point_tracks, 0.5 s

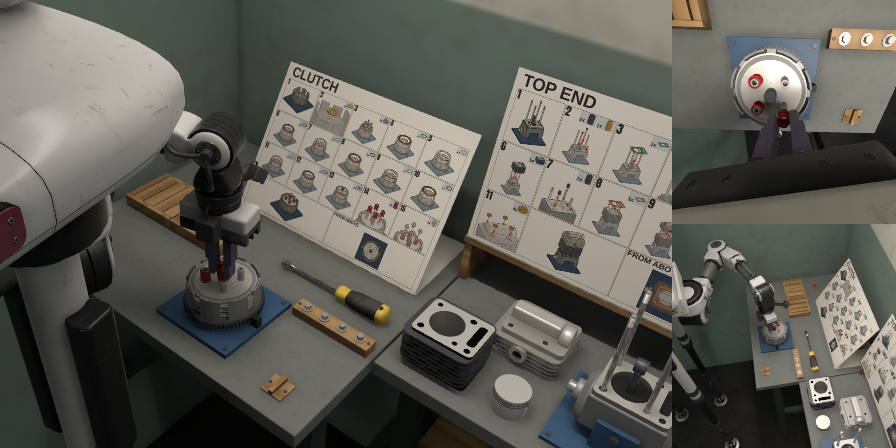R -178 66 1112, -7 81 59, 92 28 -28, 16. Base. Camera 1643, 6 -80 -59
0: (218.6, 202.3, 1.041)
1: (210.8, 262.3, 1.116)
2: (231.2, 269.1, 1.107)
base: (0.000, 0.000, 0.000)

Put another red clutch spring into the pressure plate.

0: (219.3, 205.2, 1.043)
1: (215.7, 266.0, 1.117)
2: (227.1, 269.8, 1.112)
